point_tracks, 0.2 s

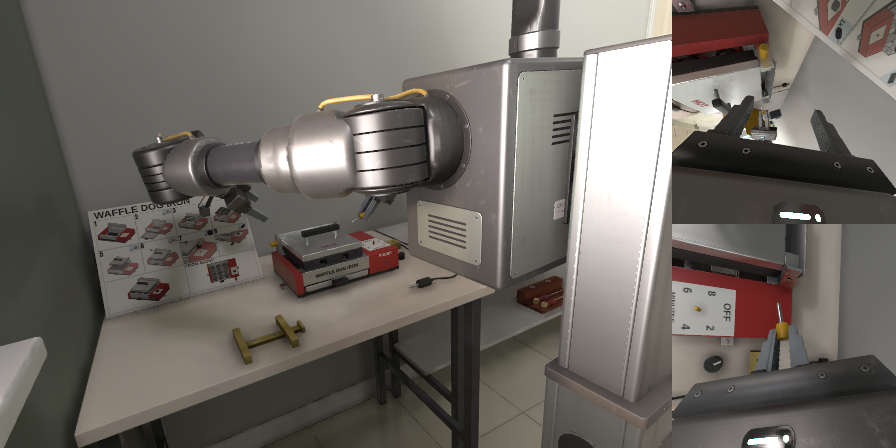R 92 -31 1231, -49 84 22, -63 -52 57, 14. L -223 -48 1071, 53 38 76, -42 -66 62, 80. Base. Camera 452, -9 -96 -27
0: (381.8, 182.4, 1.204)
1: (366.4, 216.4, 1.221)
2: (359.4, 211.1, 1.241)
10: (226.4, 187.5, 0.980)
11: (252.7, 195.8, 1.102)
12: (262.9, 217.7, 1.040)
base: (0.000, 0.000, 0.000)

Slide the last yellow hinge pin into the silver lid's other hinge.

0: (380.8, 182.8, 1.220)
1: (362.9, 214.8, 1.222)
2: (359.3, 212.5, 1.236)
10: (226.3, 187.6, 0.980)
11: (252.6, 195.8, 1.102)
12: (262.8, 217.7, 1.040)
